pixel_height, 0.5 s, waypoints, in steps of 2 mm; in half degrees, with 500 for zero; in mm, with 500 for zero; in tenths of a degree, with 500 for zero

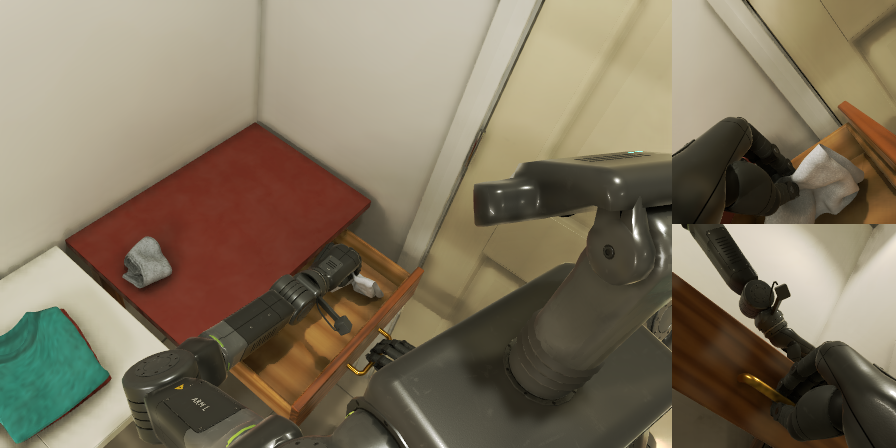R 222 1006 497, -73 34 59, -28 -94 21, 0, tips 16 43 123, 20 54 124, 4 53 124, -12 58 121, -27 55 109. L 169 938 659, 34 83 43, -52 55 -66, 0, tips 15 -38 125, 21 -52 126, 4 -51 126, -13 -47 122, -28 -49 110. Base. Camera 1699, 11 76 64, 99 -14 0

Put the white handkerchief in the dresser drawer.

R372357347499500501501t503532482i500486494m500495497r500496499l500497499 L326306356489500508500t502478491i499513495m500506497r500499500l500500500 B500500500
